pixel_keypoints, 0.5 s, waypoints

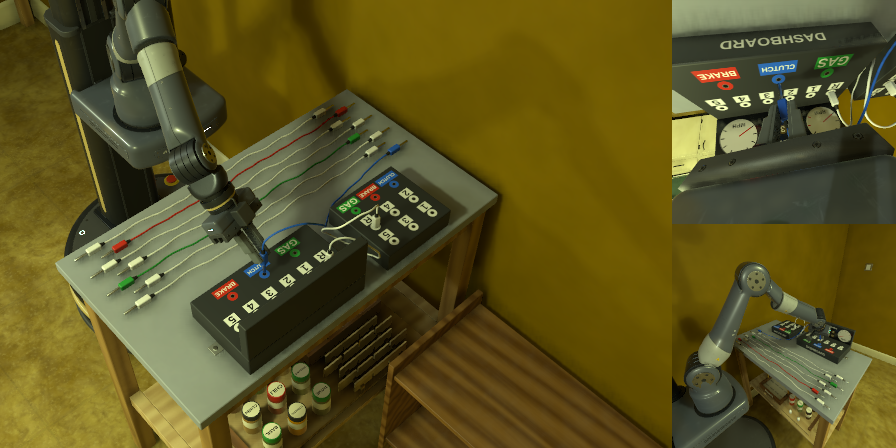R -147 57 1582, 51 77 39, 52 -64 57, 13. Base. Camera 2144, 2 -66 -75

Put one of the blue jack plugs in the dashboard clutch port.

R389475504421551506426541502 B500500500
